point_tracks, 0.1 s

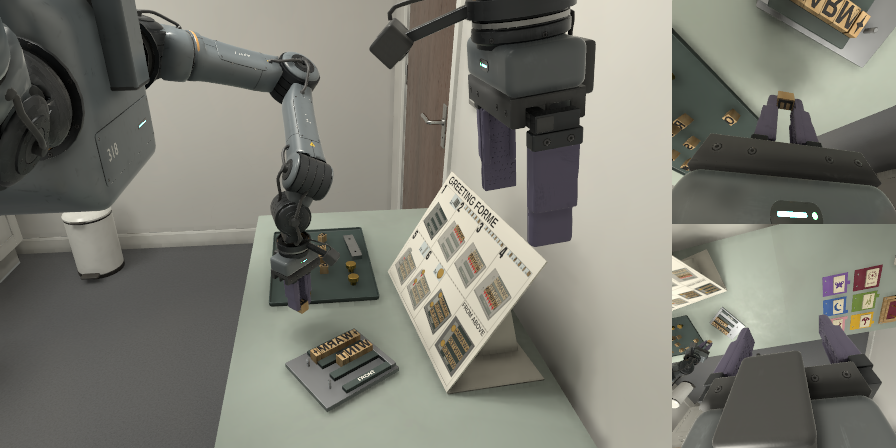R 147 -21 399, 17 88 44, 5 44 -90, 94. L -78 161 1066, 5 88 47, -64 39 -66, 21. Base. Camera 697, -2 -89 -45
0: (518.7, 39.1, 0.346)
1: (495.9, 171.7, 0.450)
2: (551.4, 228.9, 0.348)
10: (293.5, 250.8, 1.009)
11: (291.5, 303.9, 1.052)
12: (304.9, 294.4, 1.079)
base: (0.000, 0.000, 0.000)

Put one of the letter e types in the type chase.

0: (519.0, 38.5, 0.346)
1: (496.2, 171.4, 0.450)
2: (551.7, 228.6, 0.347)
10: (302.3, 261.8, 0.965)
11: (304.3, 315.1, 1.013)
12: (309.5, 304.9, 1.039)
